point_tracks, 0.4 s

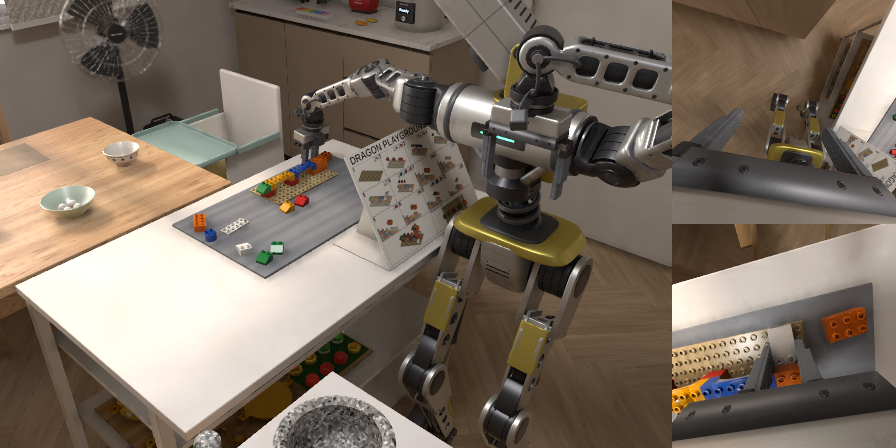R -85 -198 2035, -9 80 59, 67 -39 63, 30. L 298 -72 1032, 1 85 52, -75 -33 57, 110. Base. Camera 924, -1 -85 -52
0: (310.9, 126.9, 1.964)
1: (302.7, 163.2, 2.019)
2: (313.8, 158.0, 2.051)
10: (530.6, 107.7, 0.970)
11: (484.0, 166.8, 1.069)
12: (558.1, 190.6, 0.996)
base: (0.000, 0.000, 0.000)

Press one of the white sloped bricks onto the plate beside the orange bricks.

0: (310.5, 129.0, 1.967)
1: (305.8, 163.5, 2.032)
2: (310.2, 161.4, 2.045)
10: (530.6, 107.5, 0.970)
11: (484.0, 166.7, 1.069)
12: (558.0, 190.5, 0.995)
